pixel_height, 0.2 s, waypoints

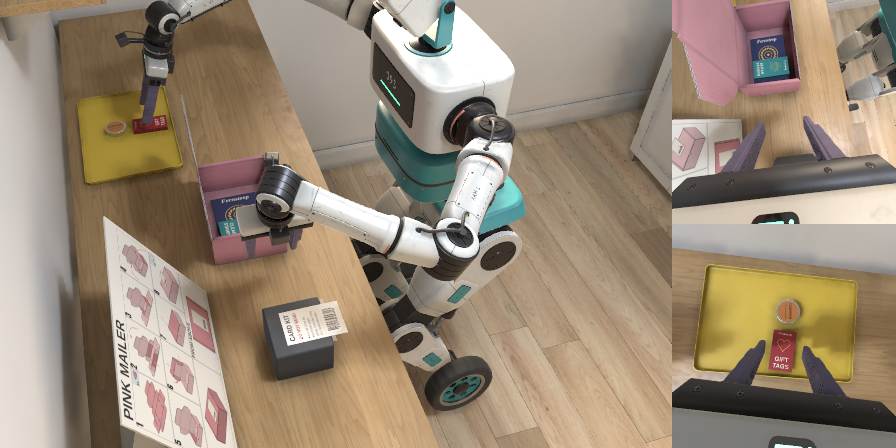R -465 1142 1507, -30 95 -8, -25 0 97, 68. L -112 1051 962, -11 93 36, 96 0 29, 70. Base. Camera 1199, 1 72 70, 100 -1 0

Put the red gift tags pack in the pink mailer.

R147116032500499500500 L271245147 B500500500
